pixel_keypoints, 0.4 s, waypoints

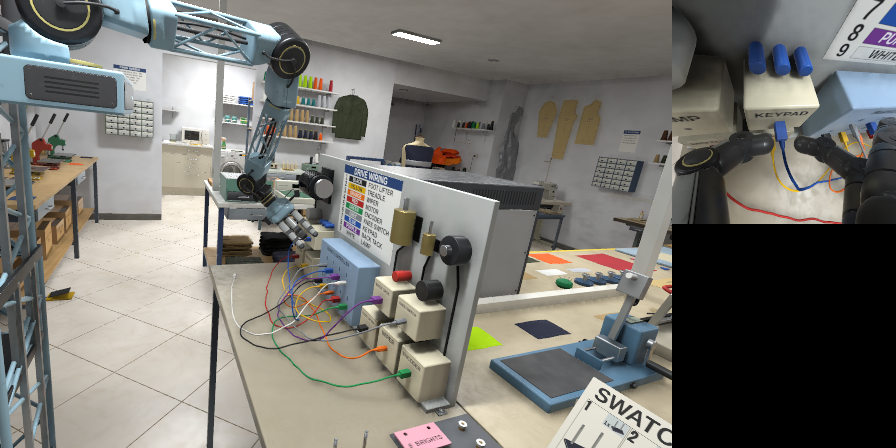R -117 49 1401, 65 73 23, 24 9 -97, 23, tips 0 -24 158, 30 122 160, 0 22 160, -30 125 157. Base. Camera 565, 11 -96 -24

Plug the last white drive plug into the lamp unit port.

R429455500450489505452491505t500500500i500504496m500500500r500500500 B500500500
